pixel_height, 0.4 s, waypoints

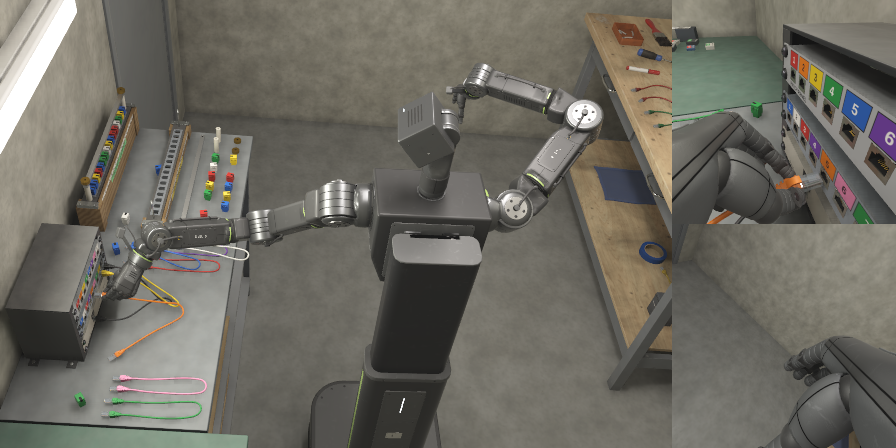R 465 1234 1715, 0 100 0, -2 0 100, 81, tips 13 -10 103, 18 89 104, 3 90 105, -11 90 102, -24 88 86. L -478 1482 1155, -66 75 -2, -1 1 100, 3, tips 13 -29 104, 13 -50 105, 5 -38 52, -9 -36 47, -18 -35 43. Base. Camera 1588, 6 71 70, 100 -8 0

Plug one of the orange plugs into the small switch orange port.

R457110354500500500500 L103293105498501499497t501488496i502512496m500501501r500501500l500500500 B500500500
